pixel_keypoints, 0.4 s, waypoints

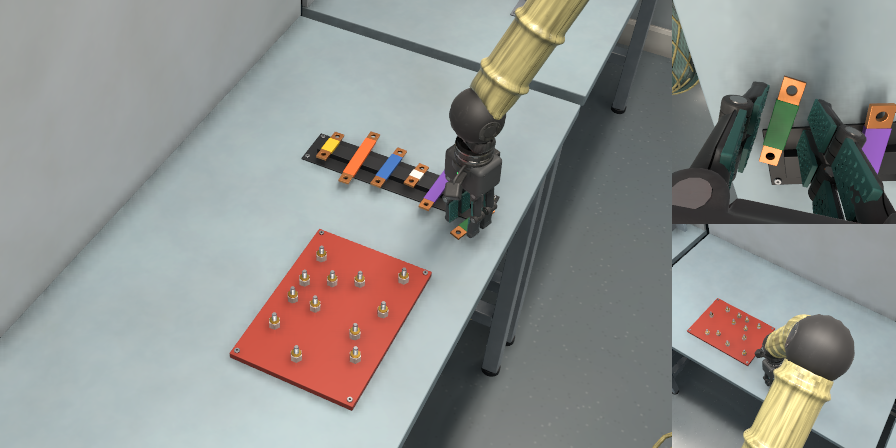R 227 -16 1770, 4 66 75, -66 -55 51, 38. Base. Camera 1289, 3 -70 -72

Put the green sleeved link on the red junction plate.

R635420506642507505618479505 B500500500
